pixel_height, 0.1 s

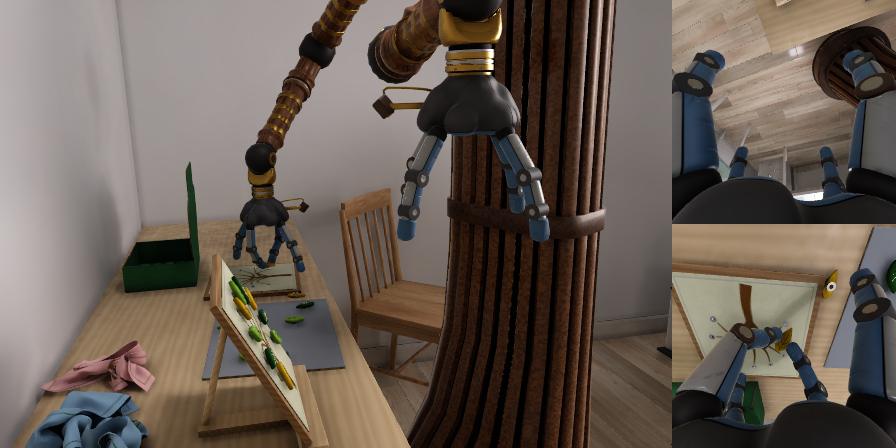R -205 460 1514, 0 100 0, -57 0 -82, 15, tips 0 -16 179, 117 0 177, 0 19 179, -115 0 177. L 169 171 748, 0 100 0, -60 0 80, 195, tips 0 110 179, 110 0 179, 0 -110 179, -110 0 179. Base. Camera 545, -1 23 97, 100 3 0

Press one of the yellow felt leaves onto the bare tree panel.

R266260084500500500485t500509495i498500500m501487493r500500500 L465213374 B500500500
